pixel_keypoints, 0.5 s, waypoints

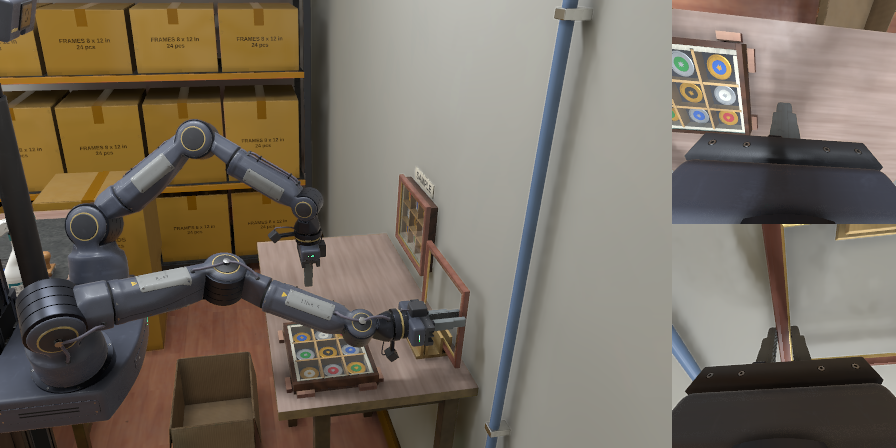R 268 209 1239, 98 -7 18, -19 -42 89, 20. L -73 152 1483, -1 90 43, -18 -43 89, 0. Base. Camera 876, 1 -90 -43

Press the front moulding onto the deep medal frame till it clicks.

R568606473622609485618602471 L471524500 B500500500
